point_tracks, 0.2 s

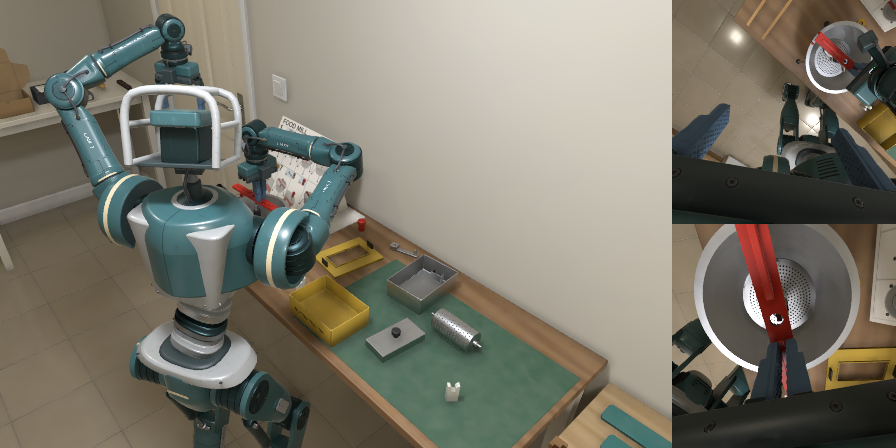R -229 -84 1608, 0 83 55, 72 -39 58, 7. L -421 -324 1463, 0 83 55, 93 21 -31, 110. Base. Camera 1020, 0 -83 -55
0: (256.0, 159.7, 1.541)
1: (255.9, 196.9, 1.600)
2: (263.0, 193.7, 1.616)
10: (175.0, 61.8, 1.397)
11: (202.3, 108.6, 1.443)
12: (162.7, 102.2, 1.483)
base: (0.000, 0.000, 0.000)

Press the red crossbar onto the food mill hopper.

0: (256.7, 162.8, 1.547)
1: (257.5, 199.4, 1.608)
2: (262.7, 197.0, 1.619)
10: (174.9, 61.8, 1.397)
11: (202.2, 108.6, 1.443)
12: (162.7, 102.2, 1.483)
